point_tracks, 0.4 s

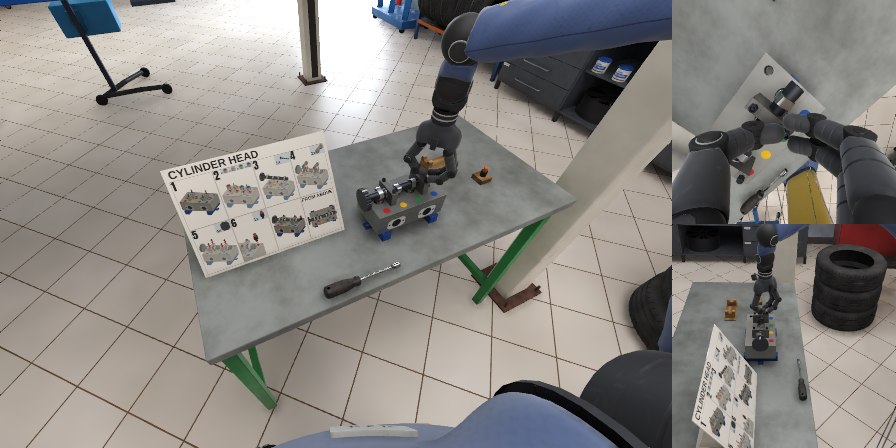R 260 -137 861, 0 65 76, 89 35 -30, 0, tips 0 -10 158, 15 8 159, -15 15 160. Base. Head -12 49. Camera 1541, 0 -65 -76
0: (436.0, 139.5, 0.770)
1: (422.0, 174.5, 0.864)
2: (428.8, 176.6, 0.858)
3: (0.000, -0.010, 0.158)
4: (0.015, 0.008, 0.159)
5: (-0.015, 0.015, 0.160)
base: (0.000, 0.000, 0.000)
head: (-0.209, 0.855)

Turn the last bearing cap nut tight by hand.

0: (438.5, 140.6, 0.768)
1: (426.2, 174.4, 0.865)
2: (429.5, 178.8, 0.853)
3: (0.000, 0.003, 0.150)
4: (0.015, -0.002, 0.154)
5: (-0.015, 0.000, 0.154)
